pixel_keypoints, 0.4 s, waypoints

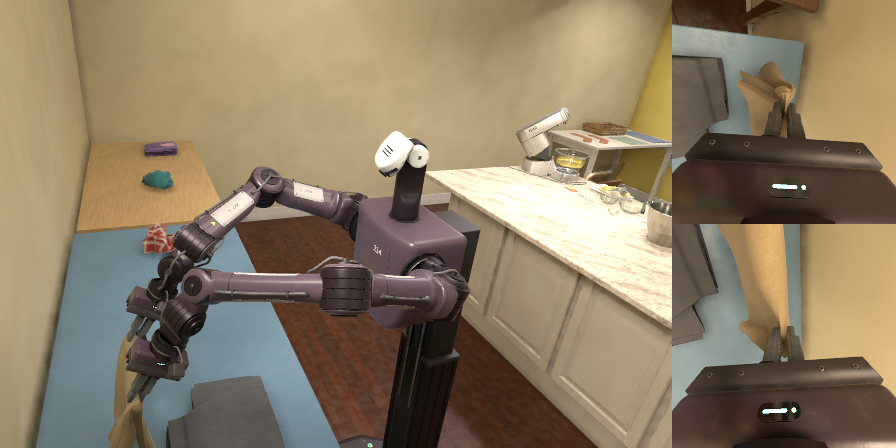R -487 272 1131, -54 82 18, -75 -38 -54, 8. L -415 356 968, -54 82 17, -75 -38 -54, 8. Base. Camera 1846, 8 -90 -42

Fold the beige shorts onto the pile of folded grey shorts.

R332619517314679516306676519 L338699519307764522317767518 B500500500
